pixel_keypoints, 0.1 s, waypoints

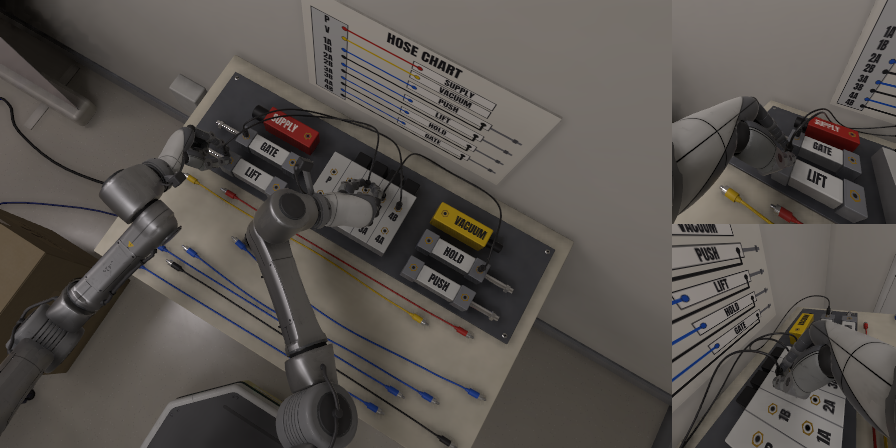R 63 -77 1041, 24 -43 87, 93 34 -9, 1, tips 16 38 134, 17 62 136, 7 49 67, -11 46 61. L -233 -146 1063, 65 7 76, 16 96 -22, 1, tips 16 -38 134, 17 -62 136, 7 -49 68, -11 -46 60. Base. Camera 1087, 0 -23 -97

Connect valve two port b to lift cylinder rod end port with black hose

R516480505525442504532446505t502517495i503483493m500500501r500499501 L337379505389401506388390504t502483494i503517494m500500500r500500501 B500500500
